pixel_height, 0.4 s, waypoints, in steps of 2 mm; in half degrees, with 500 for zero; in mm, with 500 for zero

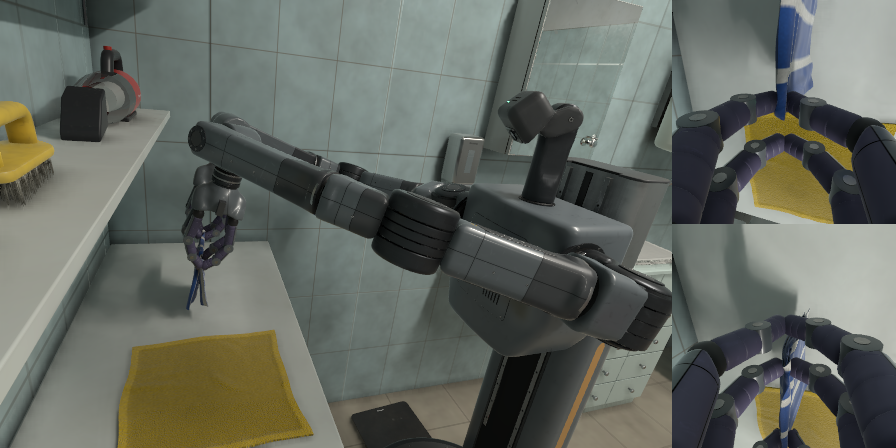R -302 404 939, -24 96 -10, 92 26 29, 0, tips 22 -5 177, 22 7 177, -22 11 176, -22 -8 177. L -255 405 789, -26 97 -6, 92 26 30, 0, tips 22 7 176, 22 -12 177, -22 -5 177, -22 7 177. Camera 1445, 4 35 94, 99 -11 0

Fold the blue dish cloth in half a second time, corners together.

R182231518494501516500t500528484i500461475m500462477r500537477 L179259517495500516500t500474485i500538478m500539475r500462476
